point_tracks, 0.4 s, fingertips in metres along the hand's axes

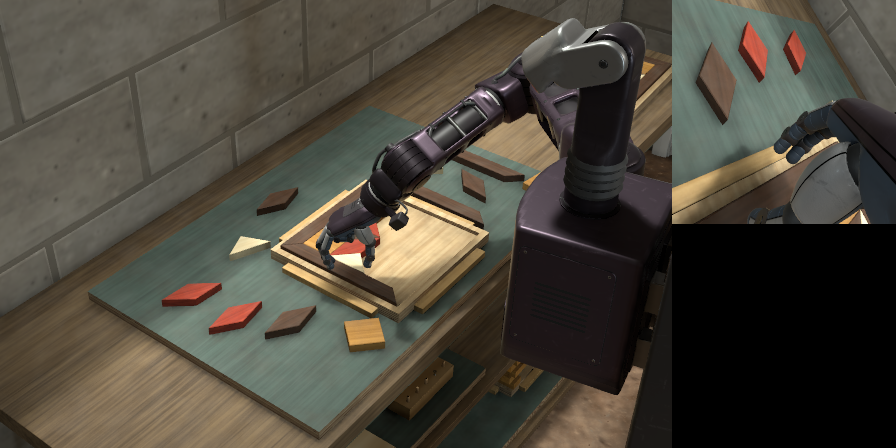R 22 60 1628, 7 80 59, -99 -3 15, 46, tips 13 11 104, 20 69 105, 6 70 105, -8 34 55, -18 33 50. Base. Camera 1924, -1 -80 -60
0: (343.9, 199.6, 1.557)
1: (368.6, 260.9, 1.624)
2: (328.2, 259.6, 1.633)
3 thumb: (0.013, 0.011, 0.104)
4 index: (0.020, 0.069, 0.105)
5 middle: (0.006, 0.070, 0.105)
6 ring: (-0.008, 0.034, 0.055)
7 little: (-0.018, 0.033, 0.050)
base: (0.000, 0.000, 0.000)

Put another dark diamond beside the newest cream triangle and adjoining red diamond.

0: (298.6, 228.9, 1.510)
1: (321.6, 295.4, 1.570)
2: (282.7, 285.0, 1.593)
3 thumb: (0.013, 0.009, 0.104)
4 index: (0.019, 0.069, 0.105)
5 middle: (0.006, 0.069, 0.105)
7 little: (-0.017, 0.033, 0.050)
